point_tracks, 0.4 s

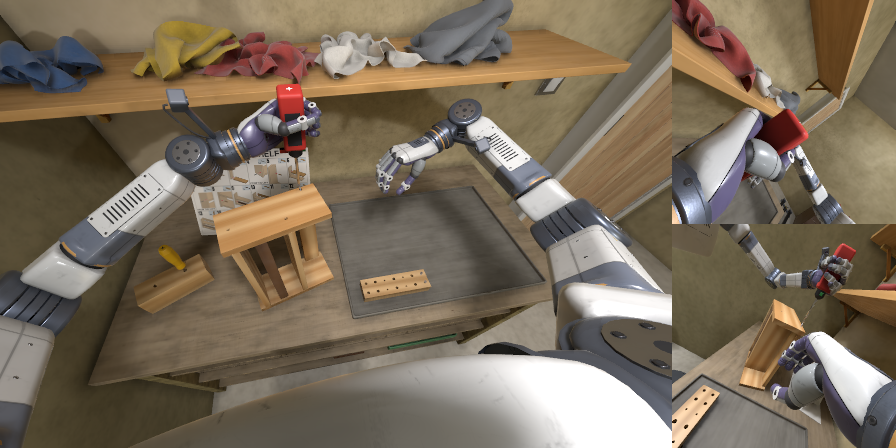R 144 -89 610, -33 78 53, -90 -8 -44, 30, tips 15 24 124, 21 69 125, 4 69 126, -12 70 122, -28 72 109. L -35 -186 426, 98 9 -16, -16 85 -50, 0, tips 22 -41 119, 21 -54 120, 6 -43 118, -11 -42 111, -27 -61 110. Base. Head -14 52. Camera 737, 0 -62 -79
0: (415.9, 142.5, 0.546)
1: (399.5, 189.2, 0.621)
2: (383.8, 186.3, 0.599)
3: (0.015, 0.024, 0.124)
4: (0.021, 0.069, 0.125)
5: (0.004, 0.069, 0.126)
6: (-0.012, 0.070, 0.122)
7: (-0.028, 0.072, 0.109)
10: (252.4, 116.7, 0.445)
11: (313.8, 121.7, 0.421)
12: (316.2, 114.6, 0.431)
13: (0.022, -0.041, 0.119)
14: (0.021, -0.054, 0.120)
15: (0.006, -0.043, 0.118)
16: (-0.011, -0.042, 0.111)
17: (-0.027, -0.061, 0.110)
base: (0.000, 0.000, 0.000)
head: (-0.243, 0.908)

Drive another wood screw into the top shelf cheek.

0: (415.8, 143.1, 0.547)
1: (399.5, 189.7, 0.622)
2: (383.6, 186.8, 0.600)
5: (0.004, 0.070, 0.126)
6: (-0.012, 0.069, 0.122)
7: (-0.027, 0.072, 0.109)
10: (255.9, 129.3, 0.473)
11: (313.2, 132.2, 0.444)
12: (315.5, 125.6, 0.455)
13: (0.020, -0.079, 0.094)
14: (0.020, -0.034, 0.112)
15: (0.005, -0.040, 0.117)
16: (-0.011, -0.041, 0.110)
17: (-0.023, -0.057, 0.109)
head: (-0.241, 0.908)
